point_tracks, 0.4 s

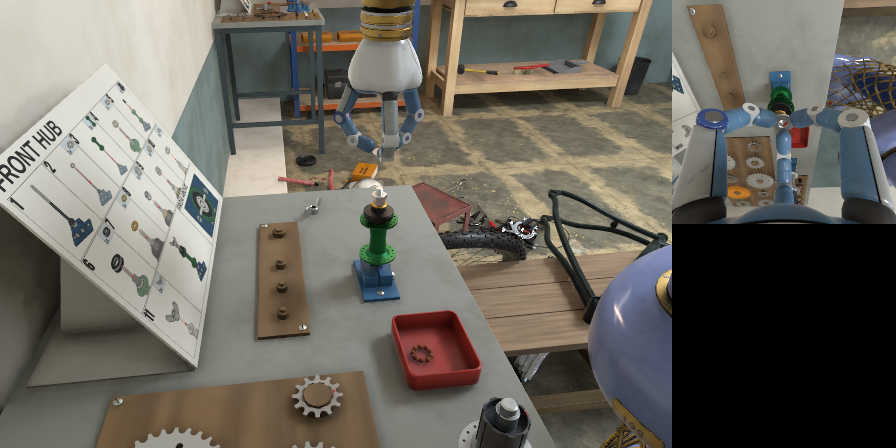R 61 -94 645, 2 84 54, 91 22 -36, 18, tips 0 -18 132, 14 8 133, -16 8 133. Base. Camera 451, -1 -85 -53
0: (384.0, 60.1, 0.581)
1: (367.1, 150.0, 0.652)
2: (394.1, 154.6, 0.638)
3: (0.000, -0.018, 0.132)
4: (0.014, 0.008, 0.133)
5: (-0.016, 0.008, 0.133)
base: (0.000, 0.000, 0.000)

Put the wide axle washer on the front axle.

0: (382.5, 87.6, 0.568)
1: (370.5, 177.6, 0.636)
2: (387.2, 180.7, 0.628)
3: (0.000, -0.014, 0.131)
4: (0.009, 0.005, 0.129)
5: (-0.010, 0.005, 0.130)
